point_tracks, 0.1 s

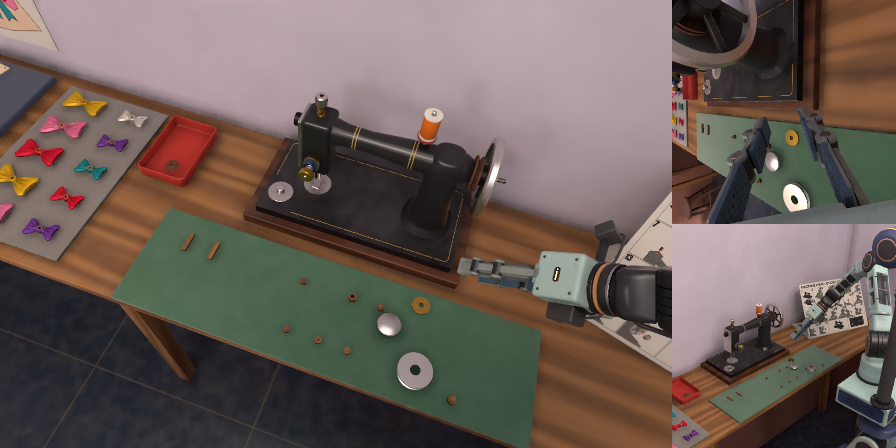R 226 75 728, -54 -2 84, 79 34 51, 40. Base. Camera 750, 6 -54 -84
0: (552.7, 280.7, 0.627)
1: (468.5, 265.5, 0.713)
2: (492.7, 276.5, 0.743)
base: (0.000, 0.000, 0.000)

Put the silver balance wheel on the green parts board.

0: (573.2, 277.2, 0.623)
1: (484.8, 256.6, 0.703)
2: (504.5, 272.7, 0.736)
